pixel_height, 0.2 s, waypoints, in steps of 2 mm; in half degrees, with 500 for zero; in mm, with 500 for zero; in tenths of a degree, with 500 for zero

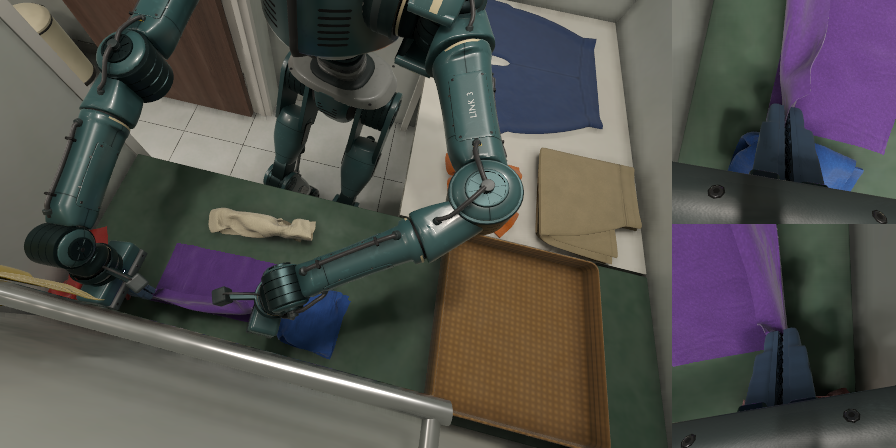R -357 651 93, 11 98 -18, -17 -16 -97, 2. L -127 657 57, -35 93 -8, 17 14 97, 2. Base. Camera 1530, 4 93 36, 100 -5 0

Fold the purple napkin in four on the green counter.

R152284433500500500503 L262302430500500500503 B500500500
